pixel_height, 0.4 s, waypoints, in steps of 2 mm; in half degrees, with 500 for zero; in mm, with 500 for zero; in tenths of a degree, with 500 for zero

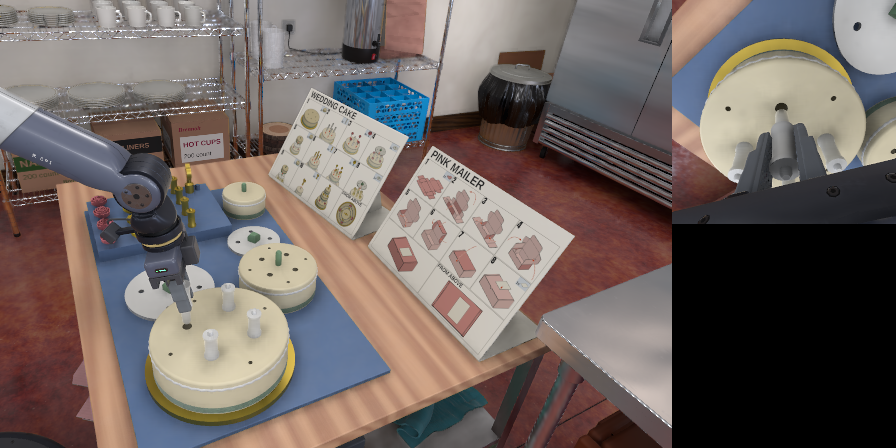R -206 575 640, 18 98 3, -15 0 99, 23. Base. Camera 1502, 5 53 84, 100 -9 0

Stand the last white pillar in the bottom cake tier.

R185309451500500500477 B500500499
